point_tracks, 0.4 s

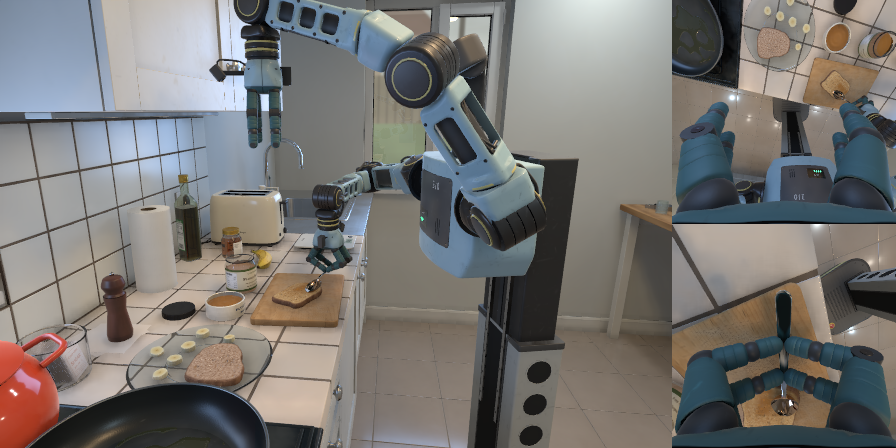R -19 138 1220, 2 95 30, 90 11 -42, 1, tips 19 -9 108, 19 8 108, -19 7 108, -19 -8 108. L -128 -157 781, 1 97 25, -11 -25 96, 112, tips 19 66 131, 19 -66 131, -19 -66 131, -19 66 131. Base. Camera 489, 0 -97 -25
0: (327.5, 231.4, 1.184)
1: (325.2, 270.7, 1.224)
2: (331.7, 271.9, 1.215)
3: (0.019, -0.009, 0.108)
4: (0.019, 0.008, 0.108)
5: (-0.019, 0.007, 0.108)
6: (-0.019, -0.008, 0.108)
10: (262.0, 67.5, 0.751)
11: (267.0, 135.1, 0.845)
12: (263.2, 139.2, 0.718)
13: (0.019, 0.066, 0.131)
14: (0.019, -0.066, 0.131)
15: (-0.019, -0.066, 0.131)
16: (-0.019, 0.066, 0.131)
base: (0.000, 0.000, 0.000)

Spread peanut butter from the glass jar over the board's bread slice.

0: (320.4, 234.9, 1.151)
1: (318.5, 275.2, 1.191)
2: (325.0, 276.4, 1.183)
3: (0.019, -0.006, 0.107)
4: (0.019, 0.004, 0.104)
5: (-0.019, 0.003, 0.105)
6: (-0.019, -0.003, 0.105)
10: (261.4, 67.7, 0.751)
11: (266.5, 135.3, 0.845)
12: (262.6, 139.5, 0.718)
